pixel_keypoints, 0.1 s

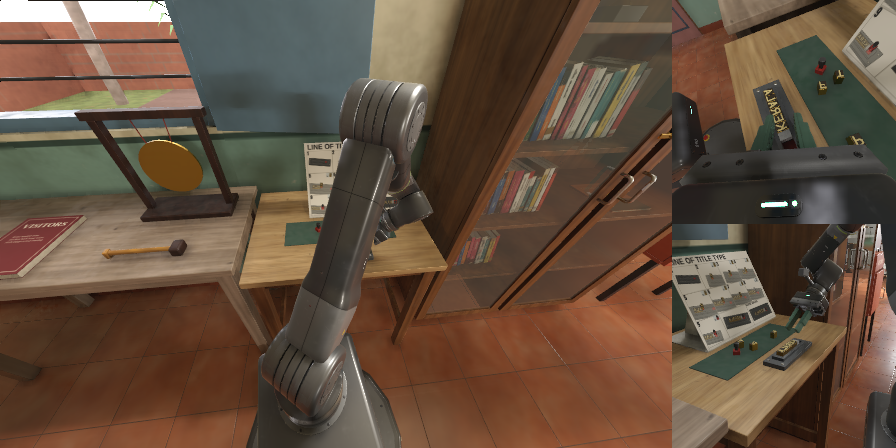R 62 48 759, -75 41 51, 20 -59 78, 27. Camera 619, 0 -75 -67

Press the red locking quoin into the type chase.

R544504486511523506517513504
